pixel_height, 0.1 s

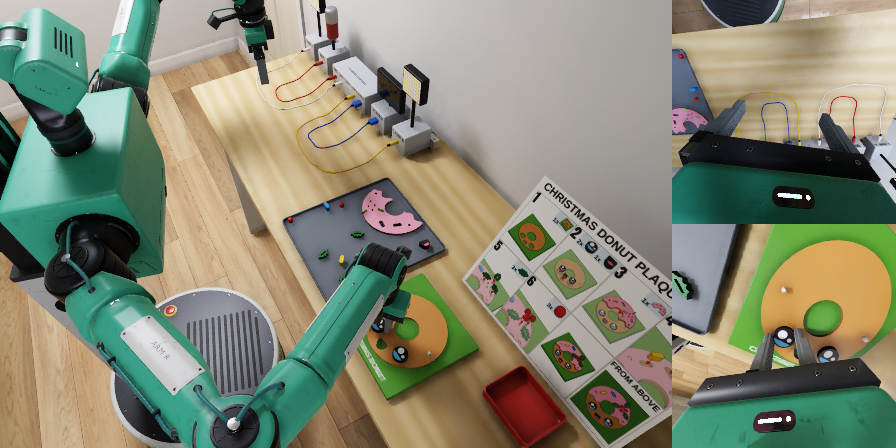R 38 891 458, -1 100 0, 92 1 -39, 31. L -232 665 1084, 0 100 0, -21 0 98, 110. Base. Camera 925, -4 77 63, 100 6 0

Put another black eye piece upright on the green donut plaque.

R378322034500501499515 L261066260500500500500 B500500500
